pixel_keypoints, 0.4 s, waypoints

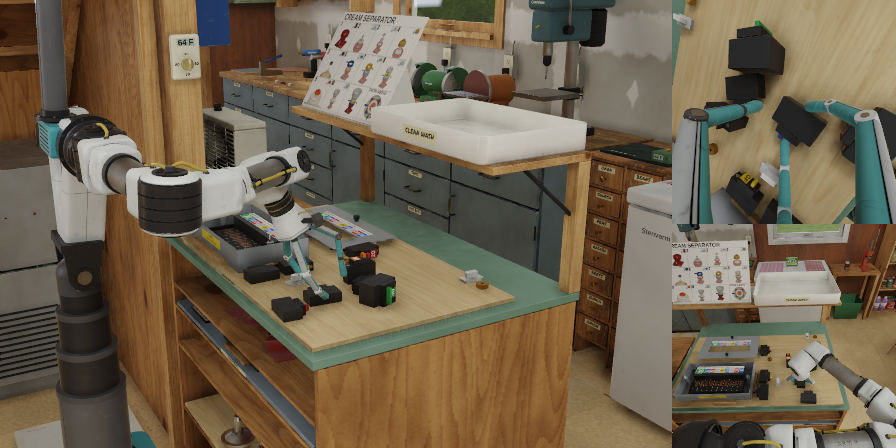R -20 129 1734, 44 79 43, -81 55 -17, 68, tips 0 -41 199, 34 21 199, -34 21 199. Base. Camera 1558, -1 -95 -30

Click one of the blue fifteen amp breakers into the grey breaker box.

R469480502495539508476564491t500504500i498497500m502497500 B500500500
